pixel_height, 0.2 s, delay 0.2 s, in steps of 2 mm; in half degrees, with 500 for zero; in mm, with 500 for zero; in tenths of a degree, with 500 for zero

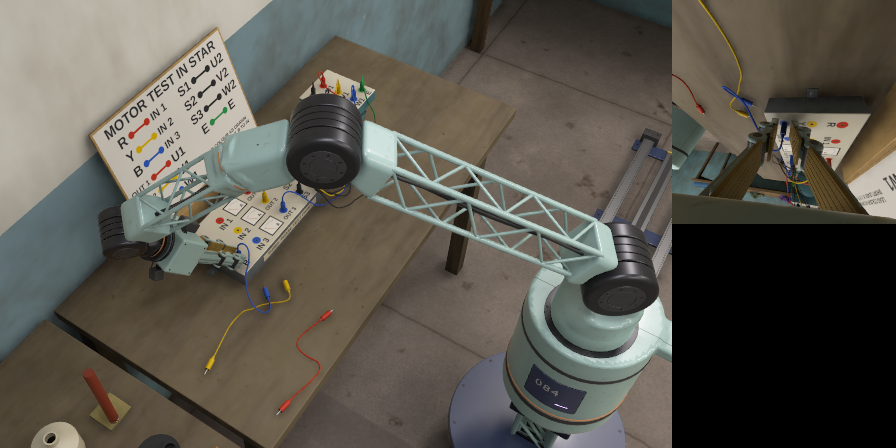R -249 1404 1017, 49 77 40, -67 5 74, 24. Base. Camera 2281, 0 78 62, 100 1 0

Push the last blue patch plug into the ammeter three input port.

R227254443500501499500
